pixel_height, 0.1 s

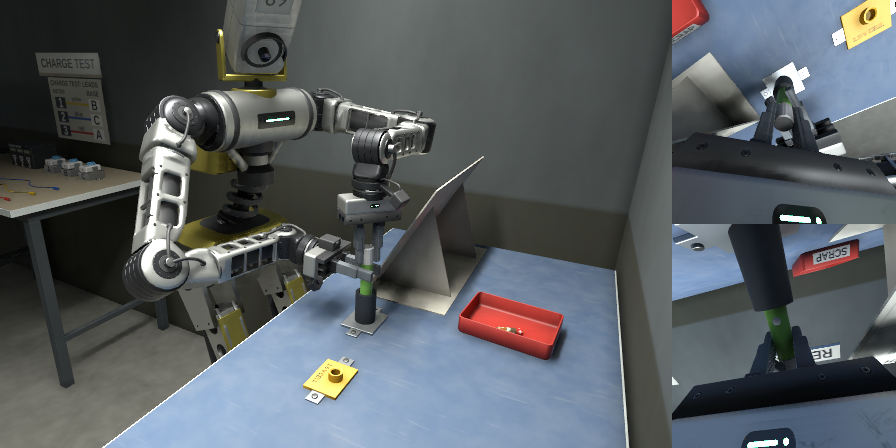R 73 376 793, 87 8 -49, 49 0 87, 23. L 66 342 795, 0 100 0, -95 0 -33, 23. Base. Camera 489, 1 33 94, 100 -2 0

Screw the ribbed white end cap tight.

R369271112500500500477 L367254147500553500477 B500500500
